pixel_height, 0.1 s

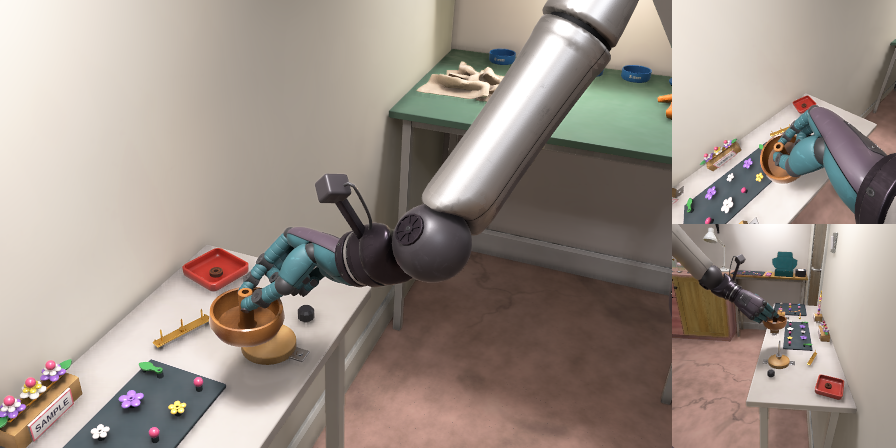R -99 493 675, -77 62 -16, -20 0 98, 4, tips 15 32 124, 16 58 126, 6 44 67, -10 40 59, -21 40 54. Camera 640, 0 51 86, 100 0 0

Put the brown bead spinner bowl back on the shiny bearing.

R260260153500506500496t502517494i503483493m500500497r500501498l500501499
